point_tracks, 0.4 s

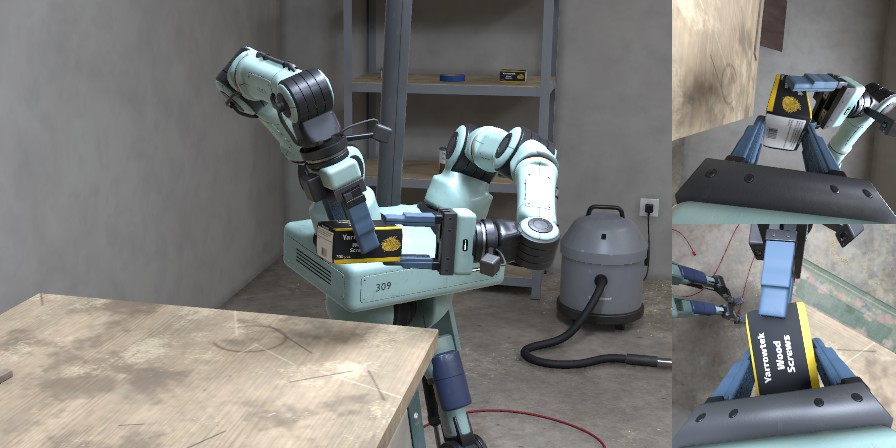R 29 18 1461, 32 89 33, 39 19 -90, 76. L 83 24 1485, -99 -3 -10, 4 -98 -19, 51. Camera 535, -1 -97 -25
0: (328.3, 161.6, 1.422)
1: (341.9, 229.1, 1.504)
2: (368.3, 242.1, 1.418)
10: (468.6, 240.8, 1.497)
11: (391.6, 215.6, 1.478)
12: (389.0, 262.1, 1.492)

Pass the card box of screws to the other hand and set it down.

0: (330.9, 159.5, 1.422)
1: (342.1, 226.0, 1.512)
2: (373.6, 241.3, 1.410)
10: (466.3, 240.1, 1.497)
11: (388.8, 218.8, 1.480)
12: (386.9, 258.7, 1.491)
